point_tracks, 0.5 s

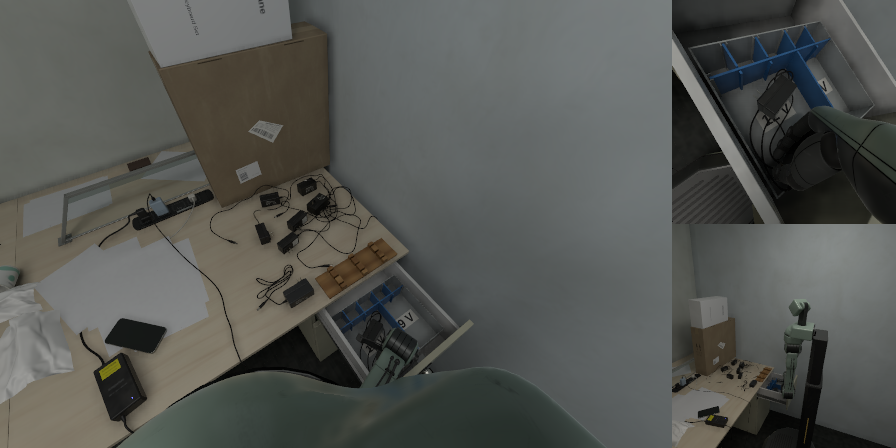R 138 463 892, -26 88 40, 47 -25 85, 7, tips 20 43 149, 31 69 150, 8 68 150, -13 48 80. Base. Head -39 50. Camera 1040, 0 -64 -77
0: (391.4, 342.1, 0.844)
1: (377.0, 371.9, 0.880)
2: (379.9, 366.0, 0.903)
3: (0.020, 0.043, 0.149)
4: (0.031, 0.069, 0.150)
5: (0.008, 0.068, 0.150)
6: (-0.013, 0.048, 0.080)
base: (0.000, 0.000, 0.000)
head: (-0.680, 0.881)

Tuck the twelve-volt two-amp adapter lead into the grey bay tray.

0: (391.7, 342.5, 0.844)
1: (377.4, 371.4, 0.883)
2: (379.5, 367.1, 0.900)
3: (0.020, 0.053, 0.149)
4: (0.031, 0.057, 0.150)
5: (0.008, 0.059, 0.149)
